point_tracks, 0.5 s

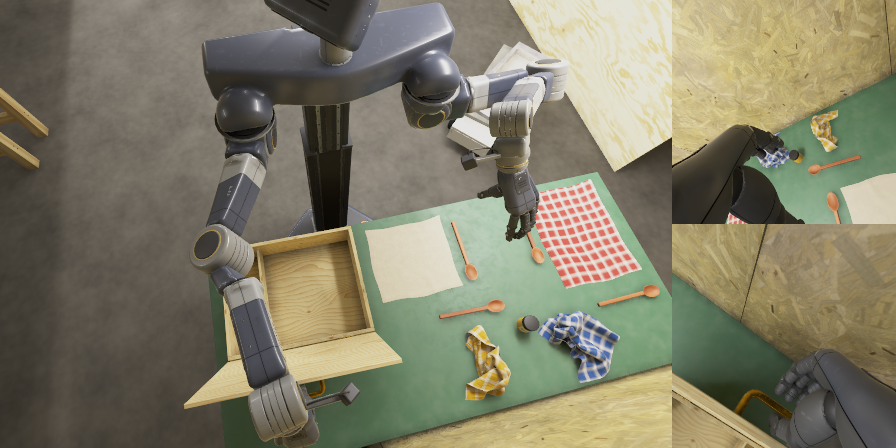R -62 349 717, -9 -6 99, 20 98 8, 20, tips 15 30 124, 21 66 125, 4 65 125, -12 66 122, -27 67 109. L 372 -20 839, 0 39 92, -45 -82 35, 96, tips 15 12 123, 21 -106 124, 4 -106 125, -13 -107 122, -28 -104 102. Base. Camera 2060, 0 -39 -92
0: (304.2, 438.4, 0.598)
1: (301.6, 389.3, 0.716)
2: (305.7, 408.5, 0.719)
3: (0.015, 0.030, 0.124)
4: (0.021, 0.066, 0.125)
5: (0.004, 0.065, 0.125)
6: (-0.012, 0.066, 0.122)
7: (-0.027, 0.067, 0.109)
10: (519.7, 189.9, 0.729)
11: (480.8, 194.3, 0.859)
12: (511.0, 235.1, 0.819)
13: (0.015, 0.012, 0.123)
14: (0.021, -0.106, 0.124)
15: (0.004, -0.106, 0.125)
16: (-0.013, -0.107, 0.122)
17: (-0.028, -0.104, 0.102)
base: (0.000, 0.000, 0.000)

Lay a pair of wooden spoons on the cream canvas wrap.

0: (302.7, 439.2, 0.576)
1: (300.7, 391.6, 0.695)
2: (305.2, 413.0, 0.696)
3: (0.015, 0.028, 0.124)
10: (519.7, 189.9, 0.729)
11: (480.9, 194.3, 0.859)
12: (511.1, 235.1, 0.819)
